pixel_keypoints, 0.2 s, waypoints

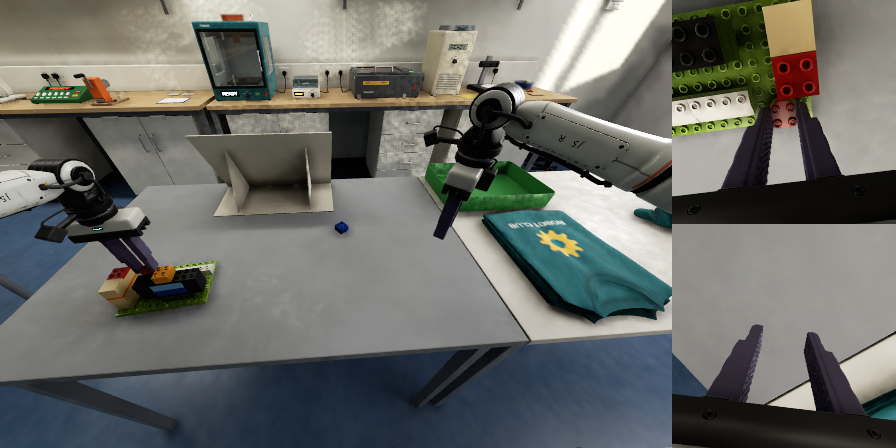R 255 6 529, 0 75 66, 61 -52 59, 45. L -489 108 573, 0 75 66, -98 12 -13, 25. Base. Head -9 41. Camera 496, 0 -75 -66

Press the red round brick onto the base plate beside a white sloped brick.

R624437503601514502610492502 L282517515308566516316565510 B500500500
